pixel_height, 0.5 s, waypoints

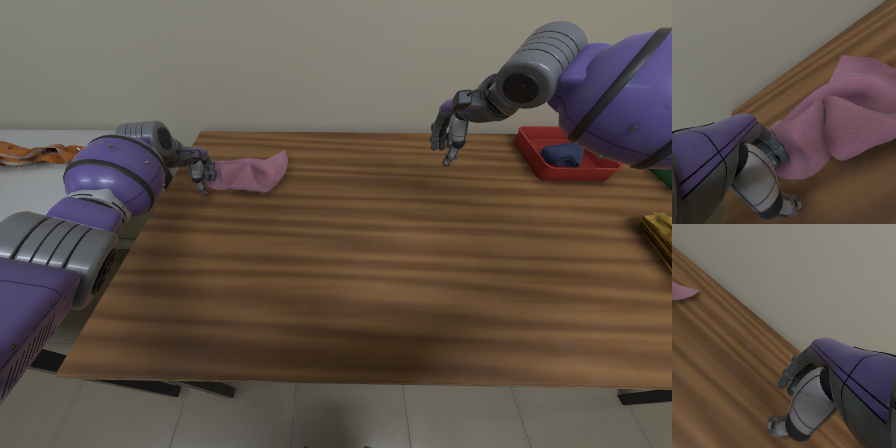R 216 324 443, 0 100 0, -12 0 99, 35, tips 15 22 124, 21 72 125, 4 72 125, -13 73 122. L -350 490 529, 0 100 -5, 3 -5 -100, 43, tips 15 -18 124, 21 -77 125, 4 -76 125, -13 -76 122. Base. Head 0 52. Camera 506, 0 78 62, 100 0 0

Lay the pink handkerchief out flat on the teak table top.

R441151183500500500501t500500500i500500500m500500500r500499500 L203198013498500500504t500501500i500499501m499498500r500499500 B500500500 E500500
